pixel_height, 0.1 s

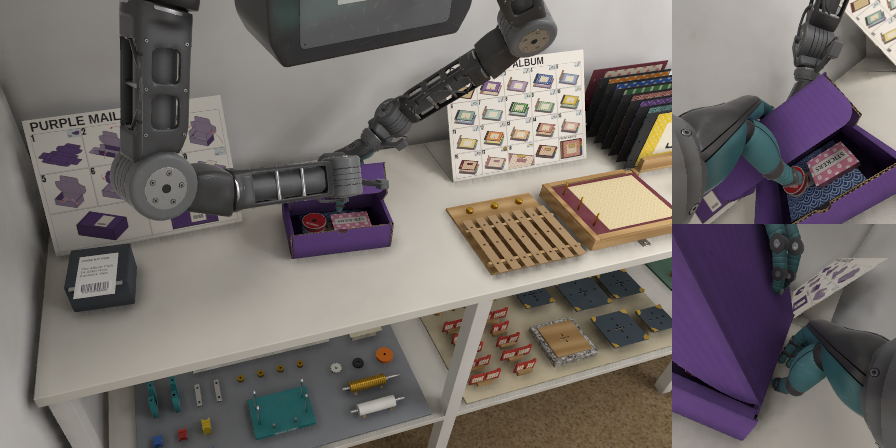R 36 864 1098, -12 96 -24, -96 -17 -20, 26, tips 15 27 124, 21 67 126, 4 68 125, -12 68 122. L 23 770 992, -4 95 30, 12 31 -94, 76, tips 15 -1 124, 21 -93 126, 4 -92 125, -12 -93 122. Base. Camera 908, 2 66 75, 100 -3 0

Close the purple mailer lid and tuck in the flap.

R340192044500500500501t500500500i500500500 L336188136499500501499t500499500i499502500m500500500r500500500 B500500500
